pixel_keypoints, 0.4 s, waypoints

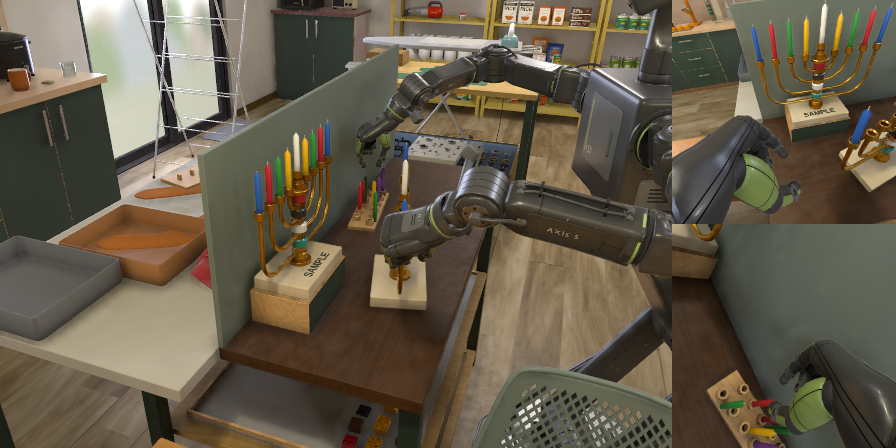R 94 -162 1531, -2 81 59, -99 7 -12, 13, tips 15 28 124, 15 67 125, 6 43 74, -10 40 66, -21 39 60. L 119 49 955, 12 55 82, 97 10 -21, 20, tips 15 -23 124, 15 -71 126, 7 -43 74, -10 -40 66, -22 -39 60. Base. Camera 1542, 0 -89 -45

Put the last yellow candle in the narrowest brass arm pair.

R540366556544421557530423556t500500500i500500500m500500499r500500500l500500500 L569481500583544500556540500t500500500i500500499m500500500r500501499l500500500
